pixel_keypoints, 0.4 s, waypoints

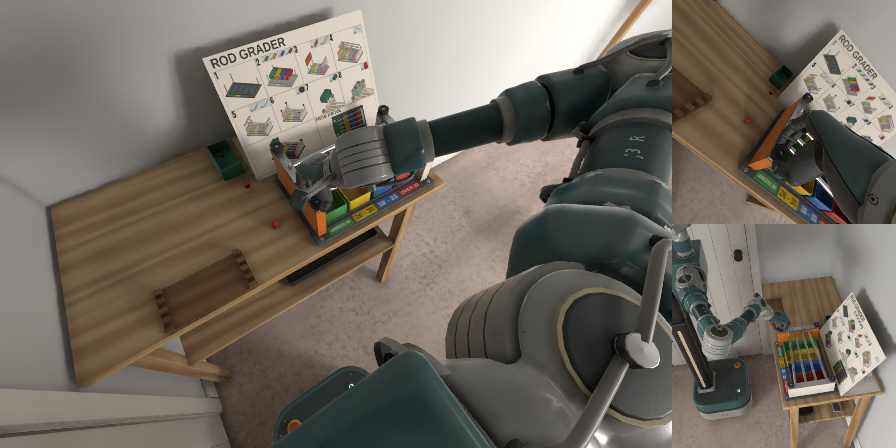R -39 -47 607, 0 52 85, -64 -65 40, 22, tips 15 28 124, 23 65 125, 6 65 125, -10 41 58, -22 41 52. Base. Head -32 59. Camera 629, 0 -52 -85

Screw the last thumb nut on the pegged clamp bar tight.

R475402501478472505480456500t502518494i499493498m500493498r500503498l500500500 B500500500
